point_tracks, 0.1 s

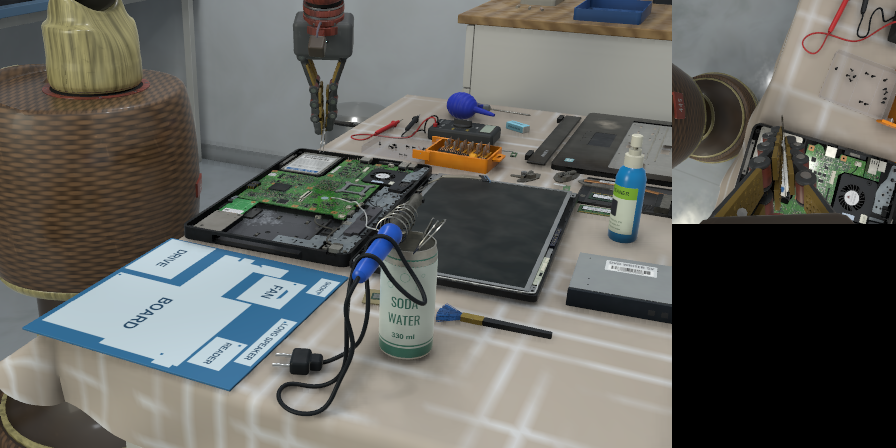R -19 -175 1390, 0 81 59, 100 4 -6, 3. Base. Camera 457, 1 -92 -39
0: (323.0, 51.3, 1.320)
1: (316.6, 118.0, 1.391)
2: (330.4, 118.5, 1.390)
base: (0.000, 0.000, 0.000)

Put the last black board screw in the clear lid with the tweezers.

0: (353.1, 46.7, 1.360)
1: (342.4, 114.2, 1.421)
2: (353.6, 113.2, 1.427)
